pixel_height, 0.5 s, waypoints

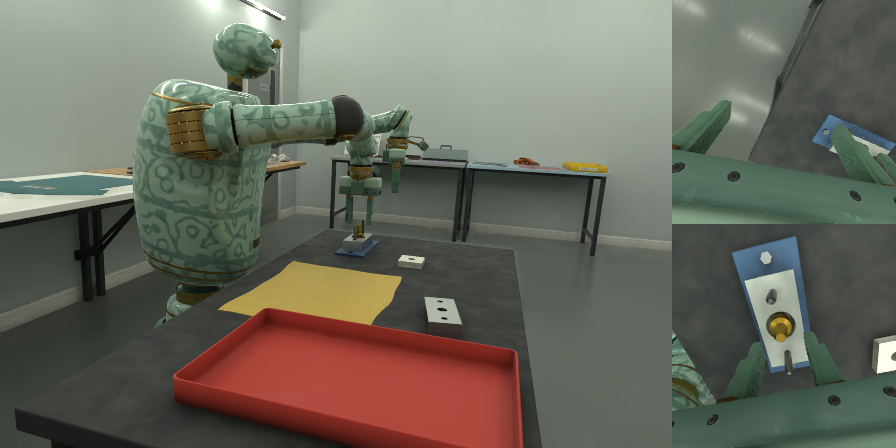R 77 260 1350, 2 100 -1, 96 -2 -29, 43. L 195 185 1540, 0 100 0, -10 0 -99, 110. Base. Camera 347, 1 20 98, 100 -4 0

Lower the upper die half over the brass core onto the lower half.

R371221103500501501514 L394186161500500500500 B500500500
